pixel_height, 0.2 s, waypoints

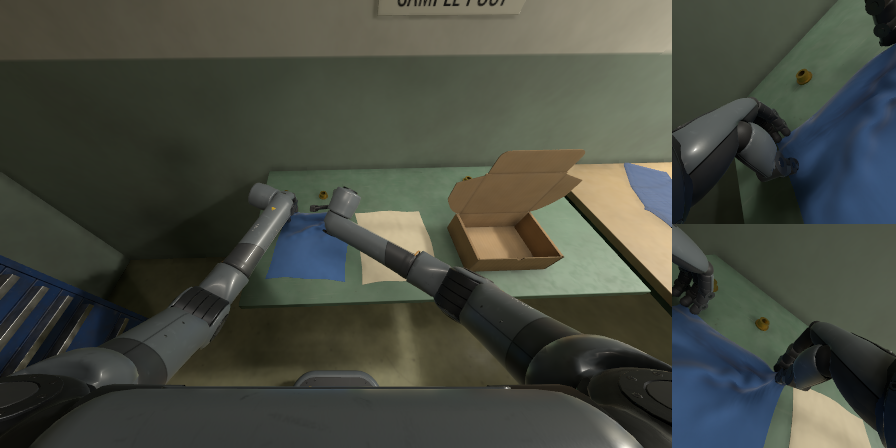R 10 621 546, -1 99 11, 3 -11 99, 0, tips 14 39 124, 24 50 125, 6 52 126, -13 47 121. L -176 662 566, 0 100 1, -17 1 -98, 37, tips 17 -20 123, 26 -73 125, 6 -73 125, -15 -73 121. Base. Head 0 52. Camera 691, 0 79 61, 100 0 0

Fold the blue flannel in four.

R338210069499500500501t508538480i498477489m500487492r500500500 L290214021500499500499t500500500i500500500m500500500r500500500 B500500500
